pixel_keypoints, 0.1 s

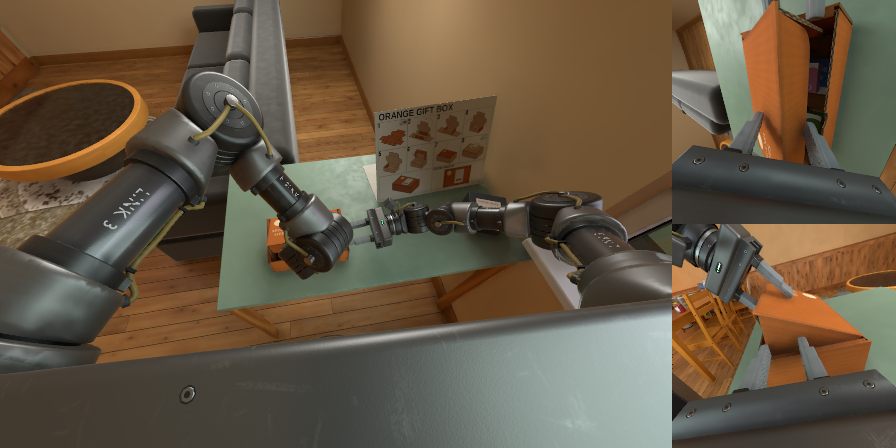R 33 33 711, -97 24 6, -17 -84 52, 39. L -87 42 676, -11 -8 99, -12 99 7, 57. Base. Head -6 58. Camera 709, 0 -53 -85

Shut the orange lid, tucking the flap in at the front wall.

R554499491517528492512500499 L467530498468552490471506508 B500500500
